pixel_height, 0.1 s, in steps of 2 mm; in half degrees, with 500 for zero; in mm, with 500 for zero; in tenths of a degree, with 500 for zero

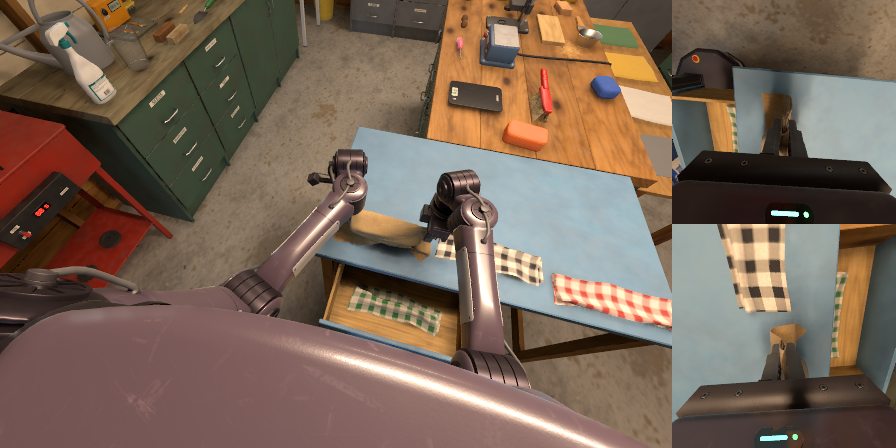R 252 657 357, -1 100 -1, -27 -1 -96, 8. L 30 658 420, 0 100 -1, 27 1 96, 9. Base. Camera 1617, 0 86 51, 100 0 0

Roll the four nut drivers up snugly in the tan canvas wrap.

R428233477500500500496 L346214476500500500491 B500500500
